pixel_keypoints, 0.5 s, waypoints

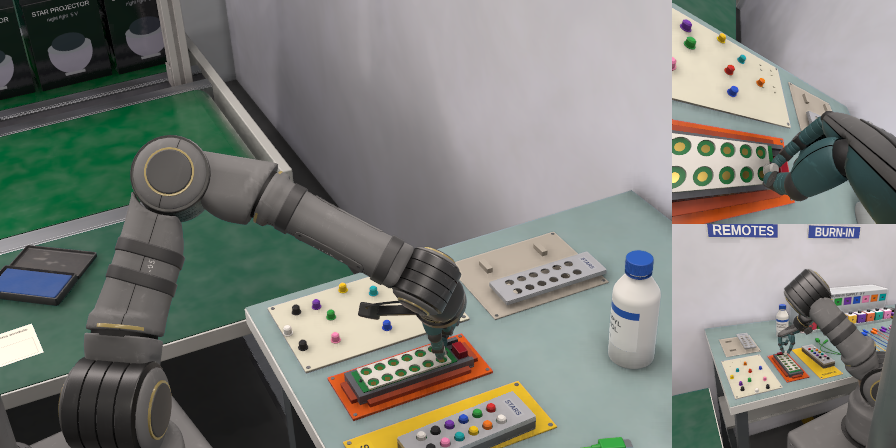R 139 160 1428, 8 82 56, 31 -56 77, 2, tips 13 28 104, 13 48 105, 6 36 60. Base. Camera 965, -8 -83 -55

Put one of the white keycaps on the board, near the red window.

R601581504602698503607678505t500497500i500503500m500500500 B500500500
